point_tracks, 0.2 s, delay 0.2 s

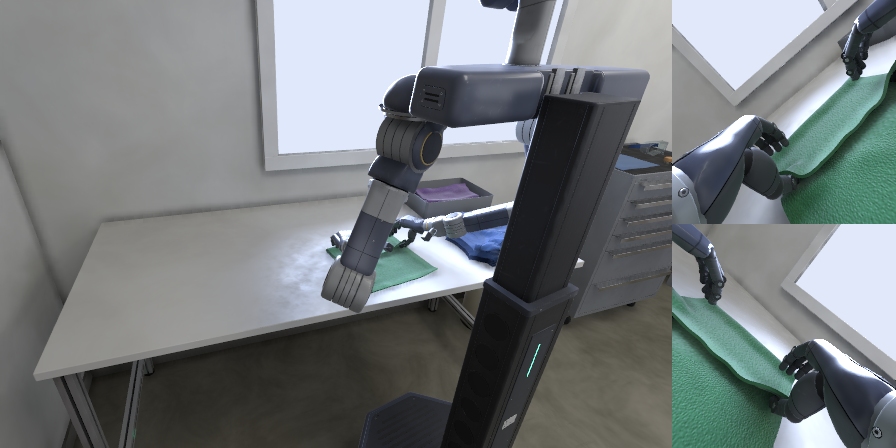R 223 56 1355, -39 62 68, -63 -72 30, 42, tips 15 19 124, 21 76 125, 4 76 125, -13 76 122, -27 77 109. L 36 98 1258, -12 56 82, 15 82 -55, 43, tips 15 -18 124, 21 -76 126, 4 -75 126, -12 -75 122, -27 -77 109. Base. Camera 1491, 4 -89 -46
0: (413.1, 217.6, 1.273)
1: (401.5, 244.5, 1.346)
2: (390.0, 232.1, 1.364)
3: (0.015, 0.019, 0.124)
4: (0.021, 0.076, 0.125)
5: (0.004, 0.076, 0.125)
6: (-0.013, 0.076, 0.122)
7: (-0.027, 0.077, 0.109)
10: (351.2, 232.5, 1.160)
11: (347.1, 259.7, 1.241)
12: (344.0, 243.8, 1.275)
13: (0.015, -0.018, 0.124)
14: (0.021, -0.076, 0.126)
15: (0.004, -0.075, 0.126)
16: (-0.012, -0.075, 0.122)
17: (-0.027, -0.077, 0.109)
base: (0.000, 0.000, 0.000)

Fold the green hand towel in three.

0: (414.0, 218.0, 1.269)
1: (402.4, 245.1, 1.341)
2: (390.7, 232.4, 1.360)
3: (0.015, 0.017, 0.124)
5: (0.004, 0.075, 0.125)
10: (352.3, 232.7, 1.156)
11: (348.1, 260.0, 1.237)
12: (345.0, 244.0, 1.271)
13: (0.014, -0.018, 0.125)
15: (0.004, -0.076, 0.125)
16: (-0.012, -0.076, 0.122)
17: (-0.027, -0.078, 0.109)
